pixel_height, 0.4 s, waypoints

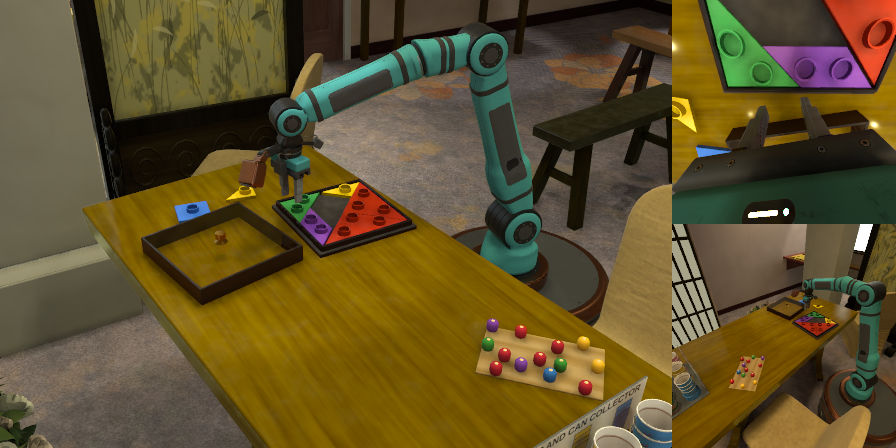R -123 941 1732, 1 100 0, 68 0 -74, 45. Base. Camera 1041, 0 51 86, 100 0 0

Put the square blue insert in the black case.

R233186102500509501500 B500500500
